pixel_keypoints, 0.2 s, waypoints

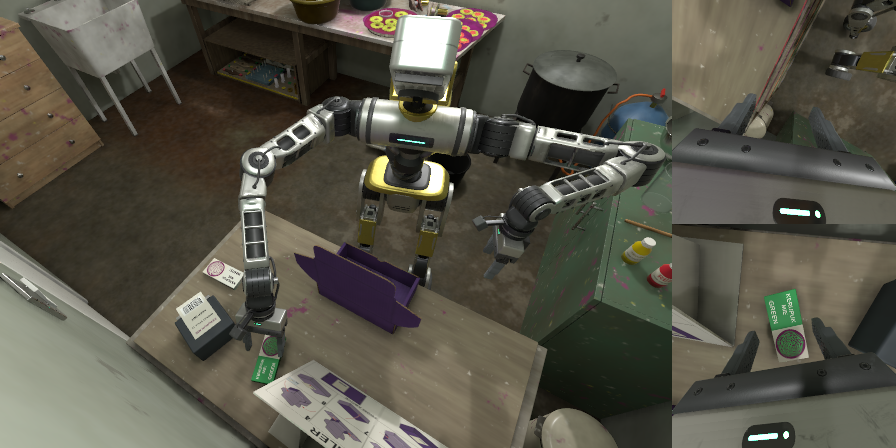R -179 311 870, -3 87 49, -98 -12 15, 74. L 393 97 890, -12 67 73, 27 -69 67, 74. Base. Camera 969, -5 -60 -80

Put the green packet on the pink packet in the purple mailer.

R427637523 L674509500 B500500500
